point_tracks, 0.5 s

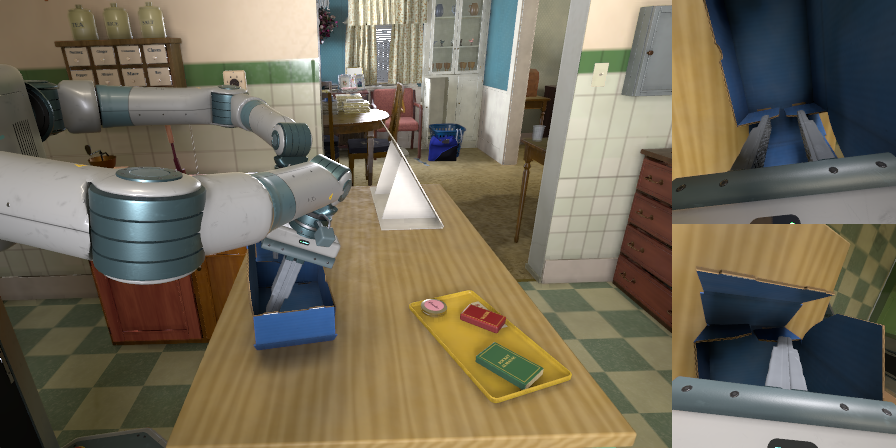R -115 154 778, -38 88 30, -91 -30 -29, 0. L -112 65 976, -7 94 34, -98 -1 -19, 43. Base. Camera 523, -3 -92 -39
0: (295.5, 251.0, 0.742)
1: (277.6, 308.1, 0.781)
2: (267.2, 305.4, 0.775)
10: (288.5, 201.6, 0.935)
11: (272.9, 251.2, 0.970)
12: (300.3, 251.1, 0.982)
base: (0.000, 0.000, 0.000)

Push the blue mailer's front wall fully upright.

0: (295.5, 253.3, 0.745)
1: (277.3, 310.0, 0.783)
2: (267.1, 307.3, 0.777)
10: (282.7, 204.4, 0.965)
11: (272.1, 256.7, 0.978)
12: (299.6, 254.5, 0.988)
